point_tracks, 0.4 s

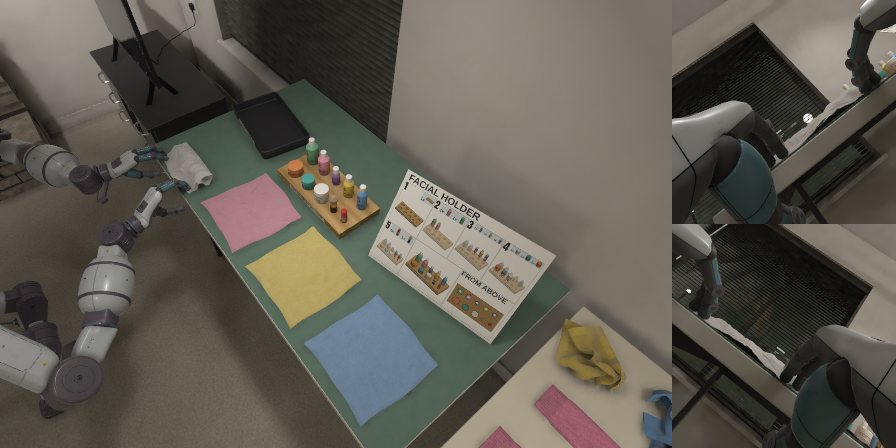R -548 -93 1424, 62 -13 77, 28 -88 -38, 67, tips 21 14 153, 30 102 155, 6 101 154. L -669 -222 1523, 71 -3 70, -53 63 57, 66, tips 21 -15 153, 30 -101 154, 6 -101 154. Base. Camera 1054, -1 -60 -80
0: (147.1, 199.8, 1.331)
1: (178.7, 207.7, 1.441)
2: (182.0, 185.5, 1.408)
3: (0.021, 0.014, 0.153)
4: (0.030, 0.102, 0.155)
5: (0.006, 0.101, 0.154)
10: (124.3, 162.0, 1.439)
11: (155.4, 172.3, 1.547)
12: (161.7, 156.1, 1.499)
13: (0.021, -0.015, 0.153)
14: (0.030, -0.101, 0.154)
15: (0.006, -0.101, 0.154)
base: (0.000, 0.000, 0.000)

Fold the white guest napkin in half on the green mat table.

0: (149.6, 197.3, 1.332)
1: (181.0, 205.3, 1.441)
2: (184.4, 183.3, 1.408)
4: (0.030, 0.101, 0.155)
10: (126.1, 159.8, 1.438)
11: (157.2, 170.1, 1.546)
12: (163.4, 154.0, 1.498)
15: (0.006, -0.100, 0.154)
